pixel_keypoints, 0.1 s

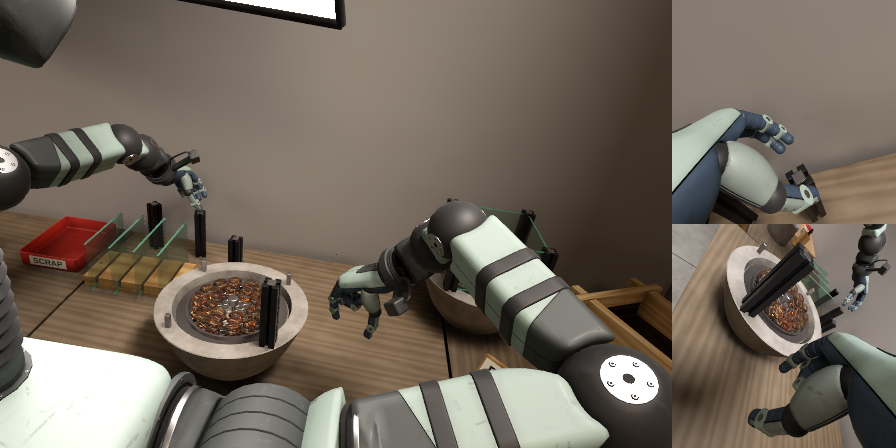R 25 150 729, -11 87 48, -80 -36 48, 30, tips 13 10 105, 12 69 105, 5 36 62, -8 34 55. L -306 -53 1072, 39 76 51, 18 49 -86, 47, tips 12 -9 105, 20 -69 106, 5 -69 105, -8 -34 55. Base. Camera 1490, 11 -87 -47

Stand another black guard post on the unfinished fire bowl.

R526546499530657498501632501t500500500i500500500m500500499r500500499 L333396503363472506364454500t500500500i500500500m500501500r500500500 B500500500
